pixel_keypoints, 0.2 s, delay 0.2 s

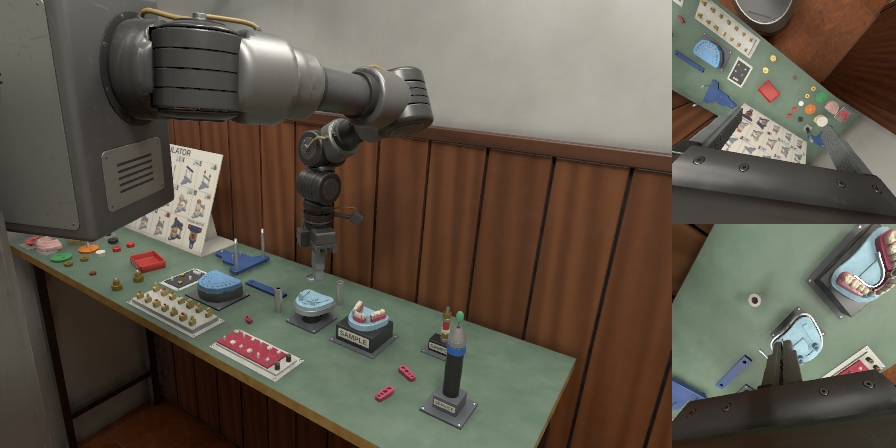R -41 114 1120, -2 94 34, 35 33 -88, 2. L -586 -272 1189, -2 94 34, -97 -10 21, 110. Base. Camera 587, 2 -94 -34

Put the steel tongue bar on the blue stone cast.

R482511471479586469484590476 L250252500 B500500500
